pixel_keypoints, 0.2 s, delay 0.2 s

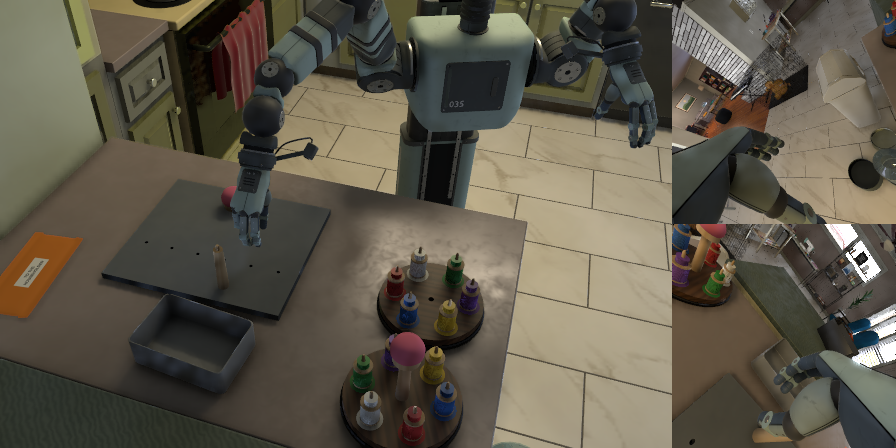R -136 14 1126, 1 75 66, -29 64 -71, 32, tips 12 17 105, 20 62 106, 5 62 106, -8 34 55. L 510 -174 1161, -1 75 66, -38 -61 70, 81, tips 13 10 103, 18 -89 104, 3 -89 105, -11 -90 102. Base. Camera 910, 0 -75 -66

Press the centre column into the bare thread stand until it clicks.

R377434513393500512377529510t500500500i499500500m500500500r500500499 L799266500 B500500500
